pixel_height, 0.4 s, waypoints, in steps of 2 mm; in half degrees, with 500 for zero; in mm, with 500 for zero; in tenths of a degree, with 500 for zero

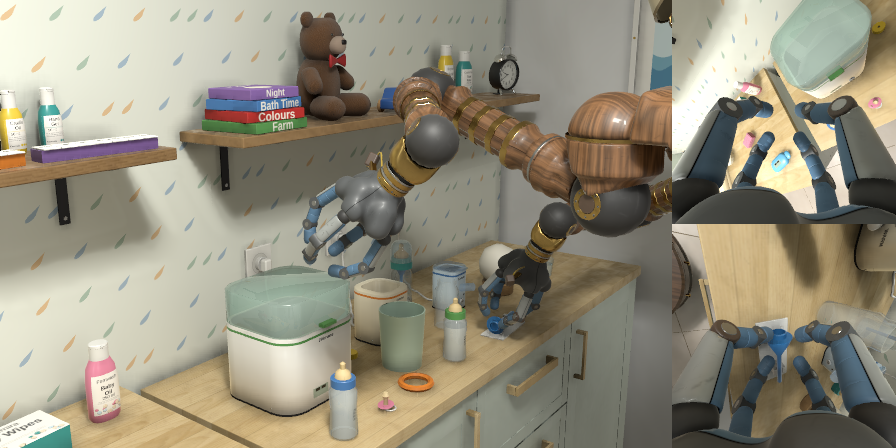R 387 653 1716, -38 88 28, -10 -34 94, 49, tips 0 -34 178, 34 0 178, 0 34 178, -34 0 178. L -26 355 1243, -61 71 34, 55 7 83, 50, tips 0 35 179, 35 0 179, 0 -35 179, -35 0 179. Base. Camera 1561, 0 24 97, 100 2 0

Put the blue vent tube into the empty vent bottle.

R497321442500500500492t500504500i495500500m500495500r503500501 L324251603500500500501t500500500i501500500m500499500r499500500 B500500500
